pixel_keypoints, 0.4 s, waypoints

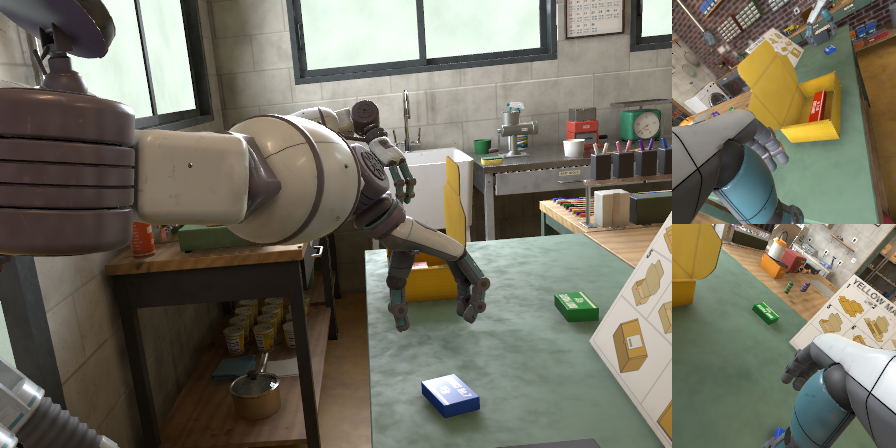R 150 136 909, 11 97 23, 97 -15 20, 81, tips 21 7 153, 30 108 155, 6 109 155. L 156 -73 1623, 14 98 15, -50 -6 86, 60, tips 22 -18 153, 30 -98 155, 6 -98 154. Base. Camera 1280, -9 -97 -23

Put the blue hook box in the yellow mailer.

R597540418566671417635650426t500500500i500500500m500500500 L550394500546458502565459498t500500500i500500500m500500500 B500500500
